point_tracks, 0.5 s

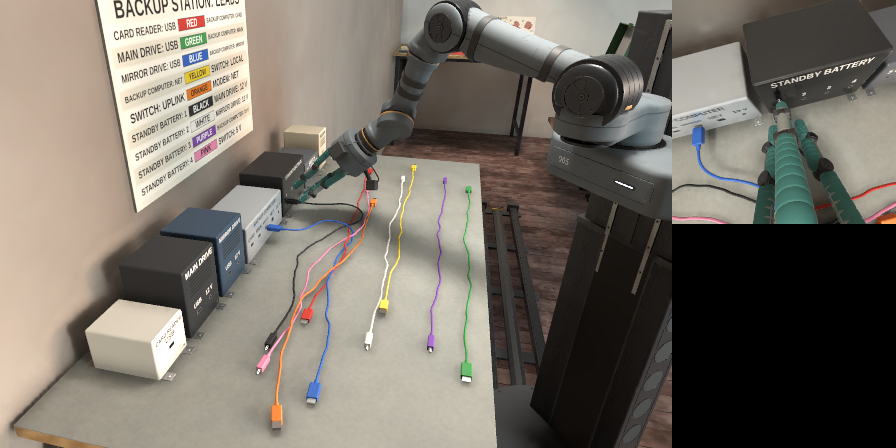R -79 -82 1237, -72 50 47, -10 -75 65, 30. Base. Camera 552, 1 -89 -45
0: (338.2, 163.1, 1.180)
1: (303.8, 197.3, 1.220)
2: (302.7, 183.0, 1.253)
base: (0.000, 0.000, 0.000)

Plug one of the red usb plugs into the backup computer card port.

0: (355.6, 152.2, 1.185)
1: (320.1, 181.4, 1.242)
2: (323.1, 167.5, 1.274)
